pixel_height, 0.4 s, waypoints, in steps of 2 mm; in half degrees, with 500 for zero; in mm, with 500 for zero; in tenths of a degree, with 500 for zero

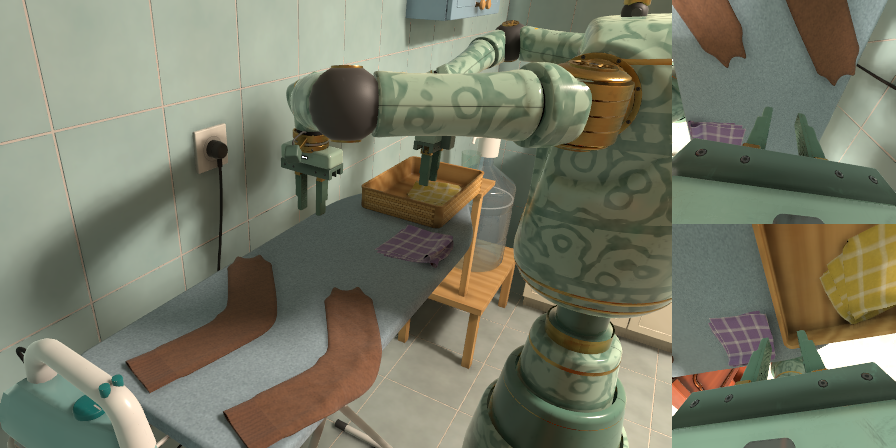R 224 418 1103, -4 100 -5, 55 7 83, 37. L -38 406 905, 0 100 2, -84 -1 55, 33. Base. Camera 1416, 1 44 90, 100 -3 0

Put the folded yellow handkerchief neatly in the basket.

R417162498504500497497 L310205505
